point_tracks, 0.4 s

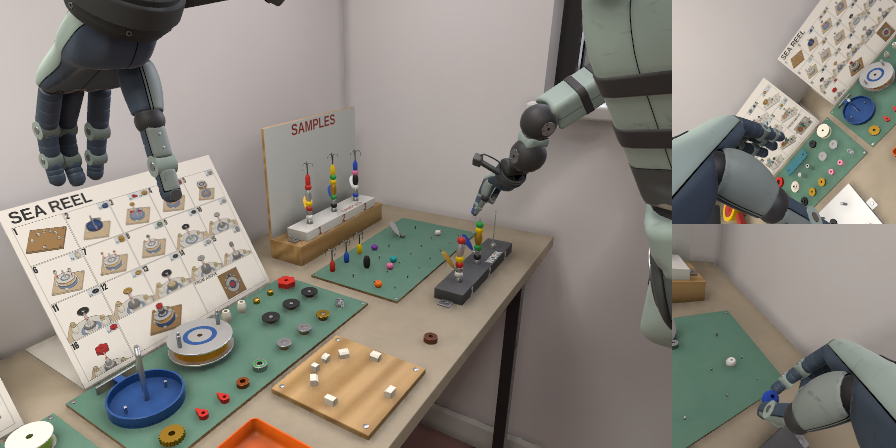R 327 -36 1193, -39 82 42, 20 -36 91, 4, tips 13 27 105, 13 51 106, 6 37 57, -8 35 51. L -149 -33 361, 3 93 36, 81 18 -56, 81, tips 13 10 103, 18 -89 104, 3 -89 105, -11 -90 102. Base. Camera 1294, -3 -93 -36
0: (502.3, 163.0, 1.144)
1: (475.4, 209.5, 1.182)
2: (475.0, 206.0, 1.204)
3: (0.013, 0.027, 0.105)
4: (0.013, 0.051, 0.106)
5: (0.006, 0.037, 0.057)
6: (-0.008, 0.035, 0.051)
10: (89.7, -10.2, 0.318)
11: (169.1, 186.4, 0.333)
12: (86.1, 167.4, 0.389)
13: (0.013, 0.010, 0.103)
14: (0.018, -0.089, 0.104)
15: (0.003, -0.089, 0.105)
16: (-0.011, -0.090, 0.102)
base: (0.000, 0.000, 0.000)

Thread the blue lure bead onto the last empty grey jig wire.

0: (524.3, 148.5, 1.104)
1: (496.5, 197.6, 1.140)
2: (494.8, 194.7, 1.158)
3: (0.014, 0.037, 0.102)
4: (0.015, 0.042, 0.103)
5: (0.006, 0.037, 0.056)
6: (-0.008, 0.035, 0.050)
10: (90.4, -10.3, 0.319)
11: (169.7, 186.2, 0.333)
12: (86.6, 167.3, 0.389)
